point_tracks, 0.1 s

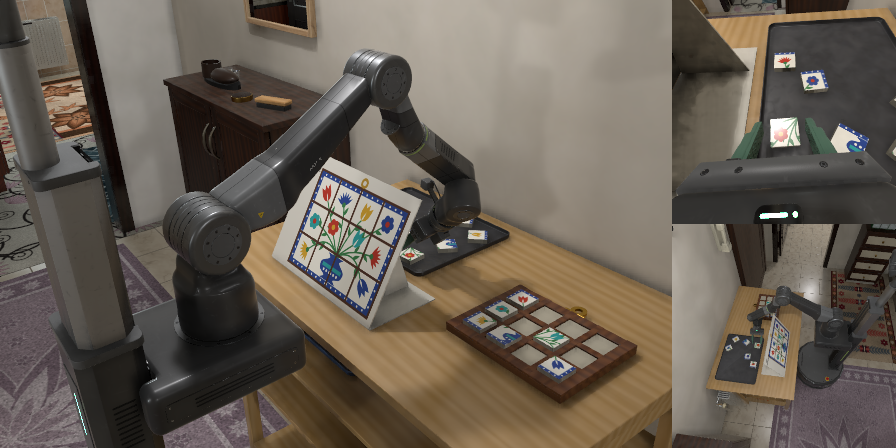R 193 39 1668, -39 40 83, 78 -33 53, 60. Base. Camera 854, -6 -89 -45
0: (437.3, 219.2, 1.569)
1: (400.7, 244.0, 1.647)
2: (423.7, 233.2, 1.690)
base: (0.000, 0.000, 0.000)

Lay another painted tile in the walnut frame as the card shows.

0: (435.9, 221.1, 1.576)
1: (399.5, 245.7, 1.654)
2: (422.5, 234.8, 1.696)
